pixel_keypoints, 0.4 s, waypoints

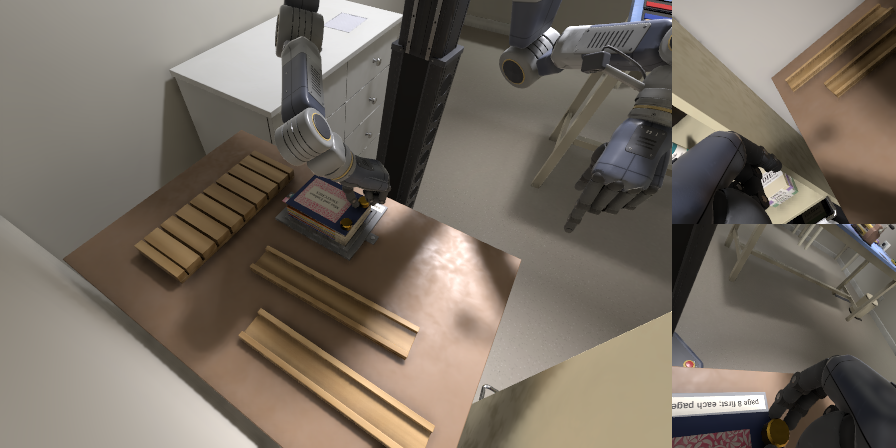R 59 -51 673, 3 60 80, 93 -30 19, 20, tips 15 29 124, 24 65 125, 6 64 125, -10 40 66, -21 39 59. L 389 -33 513, -1 61 79, 55 -66 51, 63, tips 15 7 124, 15 -99 126, 6 -44 74, -10 -40 66, -21 -39 59. Base. Camera 571, 1 -61 -79

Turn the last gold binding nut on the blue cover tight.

R528397502521465503531459499t500505499i499498499m500498499r500500497l500500497 L794377501742443503733493498t500500500i500499500m500500500r500499500l500500500 B500500500
